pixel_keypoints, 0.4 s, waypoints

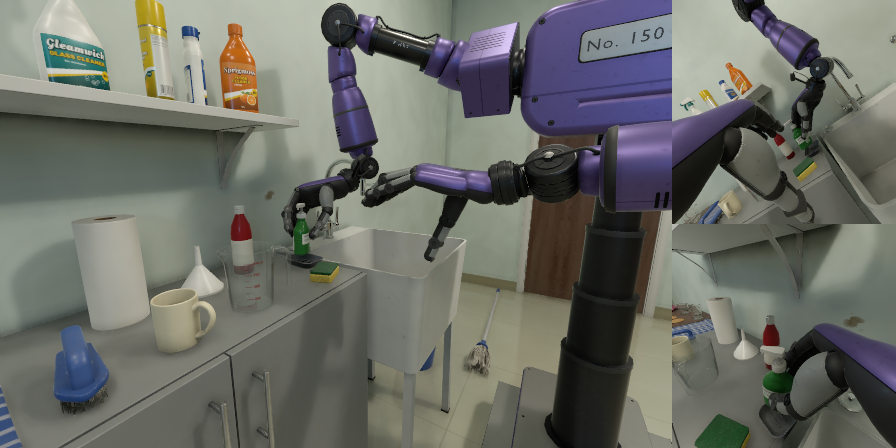R -112 21 1018, -23 89 -39, -97 -17 18, 43, tips 26 45 218, 37 116 219, 7 114 219, -22 110 213, -48 113 191. L 175 3 798, -51 69 51, 64 70 -31, 168, tips 26 19 216, 37 -182 218, 7 -183 219, -22 -184 213, -49 -181 180. Camera 1193, -2 -98 -19

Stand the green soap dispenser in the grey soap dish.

R478472506478521508464517501t501515497i500493498m500494498l500500500 L596449500t500500500i500500500m500500500r500500500l500500500
